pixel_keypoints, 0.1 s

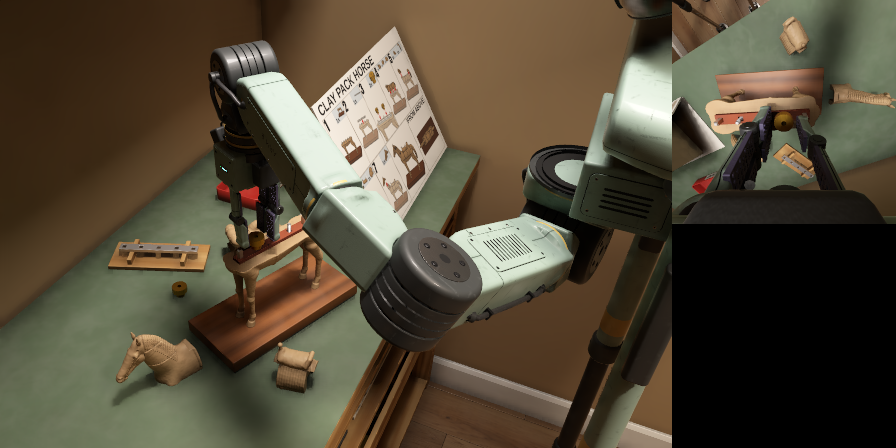R -118 8 978, -2 80 60, -77 37 -52, 32. Base. Camera 792, 2 -80 -60

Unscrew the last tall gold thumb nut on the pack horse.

R414402500436504490401509510 B500500500
